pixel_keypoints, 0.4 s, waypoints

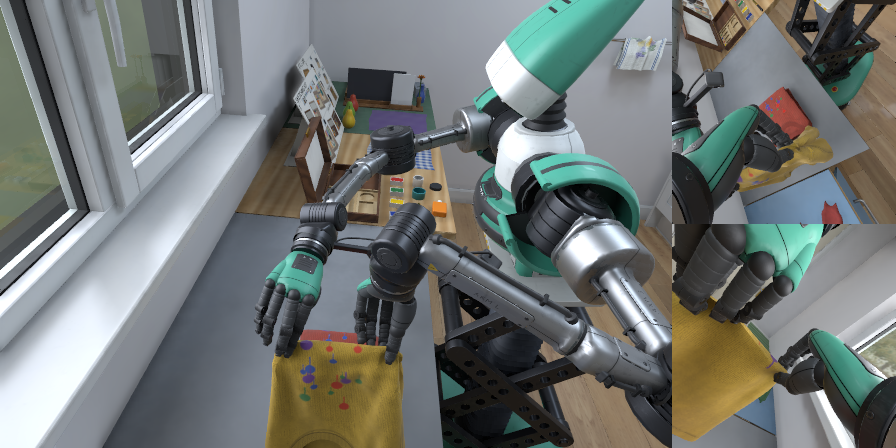R -72 175 654, -33 95 -1, -2 -2 -100, 2, tips 15 36 125, 21 52 126, 9 53 128, -13 47 122, -28 49 109. L 79 181 648, -9 97 23, -6 23 -97, 1, tips 14 -36 124, 21 -51 126, 5 -52 126, -13 -48 122, -28 -49 110. Base. Camera 783, 4 -83 -56

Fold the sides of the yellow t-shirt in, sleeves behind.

R475581500450696494449701501t505537481i498477489m496486492r500501500l500500500 L564588500553710500552701494t505463482i498522490m500512493r500500500l500500500 B500500500
